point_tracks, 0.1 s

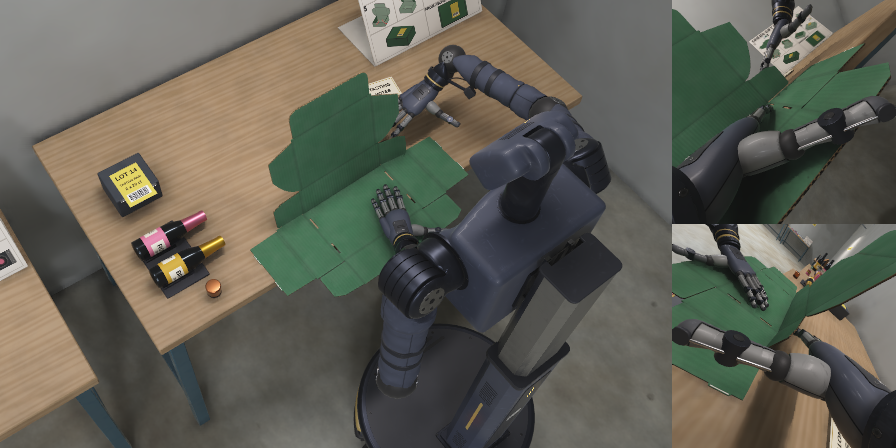R 210 -268 2145, -12 57 81, -79 44 -42, 96, tips 122 1 31, 33 143 97, 4 153 102, -18 145 97, -39 125 84. L 164 7 2074, -8 13 99, 21 97 -11, 96, tips 122 -1 32, 29 -144 96, 4 -155 101, -18 -146 96, -39 -123 85. Base. Camera 2502, 4 -52 -86
0: (419.6, 96.1, 2.048)
1: (426.2, 118.4, 2.170)
2: (394.7, 134.6, 2.121)
3: (0.122, 0.001, 0.031)
4: (0.033, 0.143, 0.097)
5: (0.004, 0.153, 0.102)
6: (-0.018, 0.145, 0.097)
7: (-0.039, 0.125, 0.084)
10: (403.6, 219.4, 1.956)
11: (401.0, 246.6, 2.067)
12: (391.6, 204.6, 2.081)
13: (0.122, -0.001, 0.032)
14: (0.029, -0.144, 0.096)
15: (0.004, -0.155, 0.101)
16: (-0.018, -0.146, 0.096)
17: (-0.039, -0.123, 0.085)
base: (0.000, 0.000, 0.000)

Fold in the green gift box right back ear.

0: (419.4, 96.1, 2.049)
1: (426.0, 118.4, 2.172)
2: (394.7, 134.6, 2.123)
4: (0.032, 0.139, 0.102)
5: (0.004, 0.152, 0.103)
6: (-0.018, 0.144, 0.098)
7: (-0.039, 0.125, 0.082)
10: (402.2, 220.8, 1.966)
11: (401.5, 250.3, 2.074)
12: (391.1, 209.0, 2.094)
14: (0.037, -0.141, 0.099)
15: (0.012, -0.146, 0.110)
16: (-0.009, -0.135, 0.107)
17: (-0.042, -0.122, 0.086)
base: (0.000, 0.000, 0.001)
